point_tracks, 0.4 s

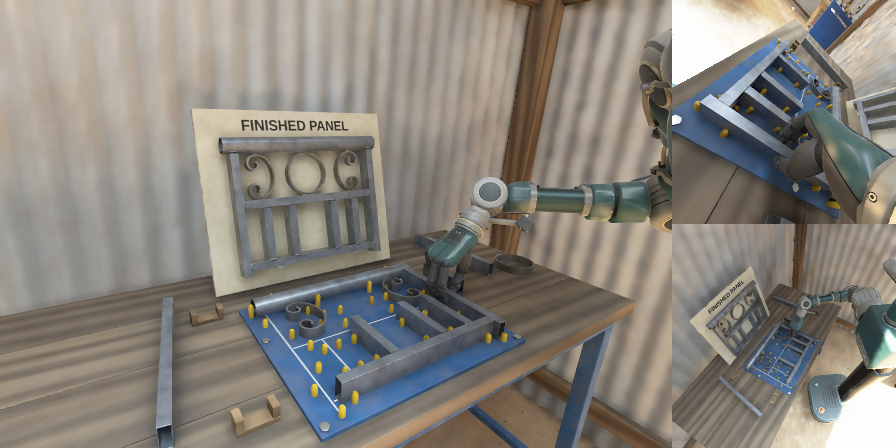R 233 146 768, -4 95 31, -85 13 -50, 13, tips 15 33 124, 23 61 125, 6 60 125, -10 43 56, -22 42 51. Base. Camera 400, 3 -95 -30
0: (453.8, 239.1, 0.730)
1: (451.0, 290.5, 0.776)
2: (440.1, 294.0, 0.760)
3: (0.015, 0.033, 0.124)
4: (0.023, 0.061, 0.125)
5: (0.006, 0.060, 0.125)
6: (-0.010, 0.043, 0.056)
7: (-0.022, 0.042, 0.051)
base: (0.000, 0.000, 0.000)

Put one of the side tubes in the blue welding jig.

0: (453.7, 239.1, 0.730)
1: (452.9, 289.9, 0.779)
2: (437.9, 294.7, 0.757)
3: (0.015, 0.025, 0.124)
4: (0.023, 0.068, 0.125)
5: (0.006, 0.068, 0.125)
6: (-0.010, 0.042, 0.058)
7: (-0.022, 0.041, 0.052)
